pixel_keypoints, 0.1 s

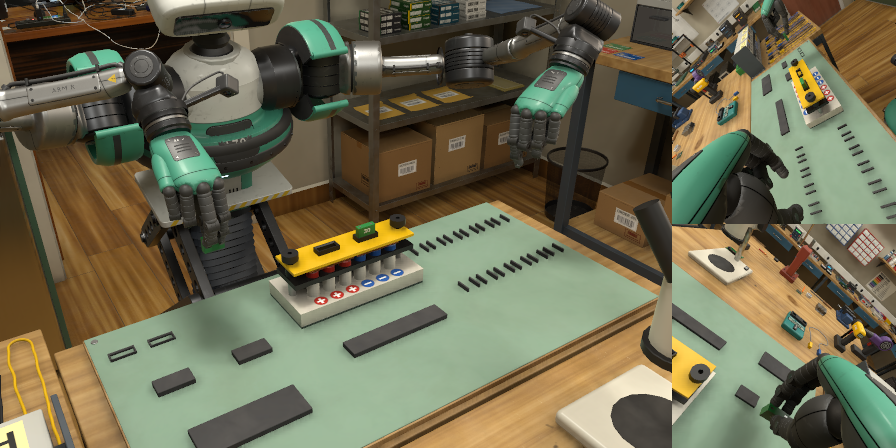R -167 13 872, 7 90 42, 51 33 -79, 4, tips 15 38 124, 24 57 125, 6 57 125, -10 42 57, -22 41 52. L 300 -109 1027, 3 87 49, 75 -34 57, 19, tips 15 -23 124, 15 -70 125, 6 -43 75, -10 -40 66, -21 -39 60. Base. Camera 1475, -3 -87 -49

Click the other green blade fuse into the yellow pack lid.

R402372523411495520417502524t501514495i498493497m500493497r499501499l500500500 L699283500698390501681401499t500500500i500499500m500500500r500500500l500500499 B500500500
